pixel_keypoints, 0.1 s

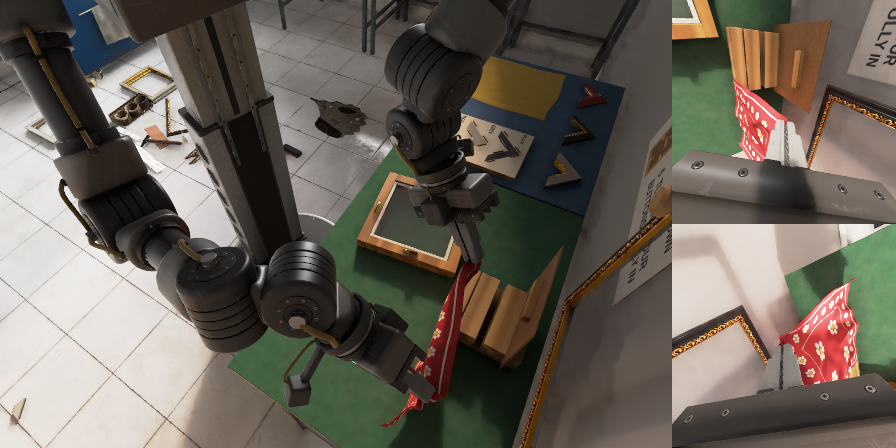R 102 198 457, 66 65 39, -50 -1 87, 2. L 203 42 561, 44 83 35, 55 6 -83, 2. Base. Camera 741, -5 -58 -81

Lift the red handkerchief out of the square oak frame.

R515668532580748537570740527 L602445526633547531623545523 B500500500
